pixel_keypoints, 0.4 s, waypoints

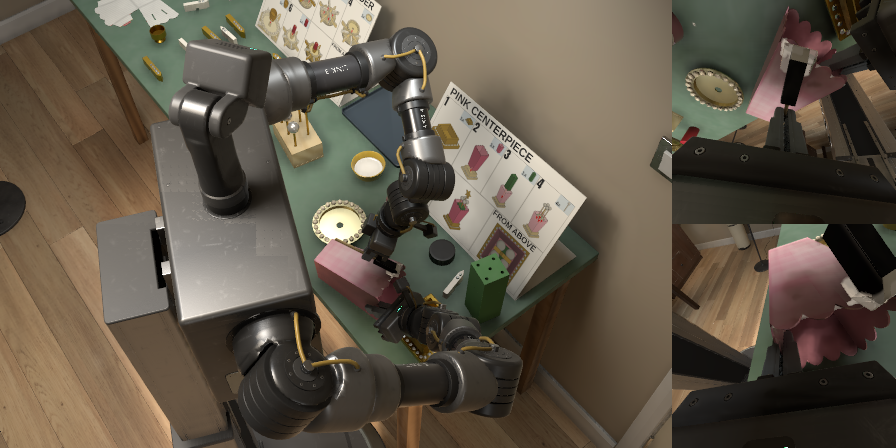R 80 183 1717, -59 -11 80, 65 -64 40, 2. L 70 63 1674, -33 51 80, -26 76 -59, 3. Base. Camera 1565, -6 -57 -82

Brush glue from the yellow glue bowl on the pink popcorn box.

R571638500533626501537619500 L537486496515534498518525495 B500500500
